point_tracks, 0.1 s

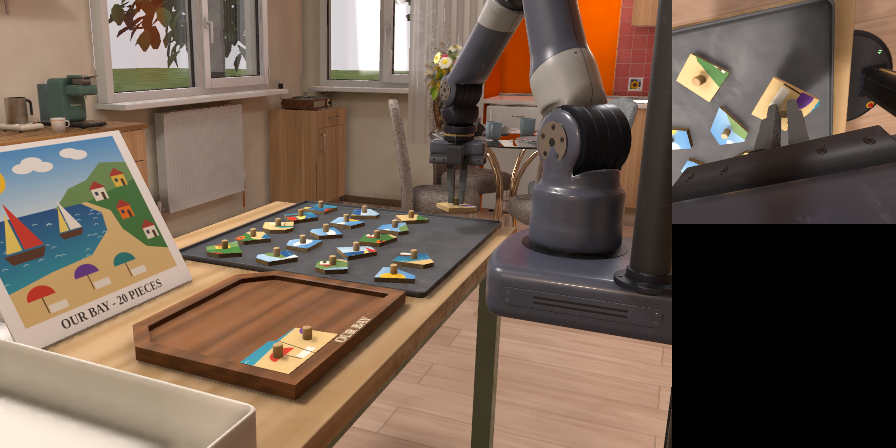R 254 -56 1444, 0 97 24, 94 8 -32, 11. Base. Camera 376, 0 -97 -24
0: (457.8, 139.5, 1.415)
1: (448.1, 196.0, 1.449)
2: (462.9, 196.9, 1.439)
base: (0.000, 0.000, 0.000)

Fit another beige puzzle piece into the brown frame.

0: (449.1, 141.1, 1.361)
1: (442.4, 199.9, 1.394)
2: (451.5, 200.9, 1.383)
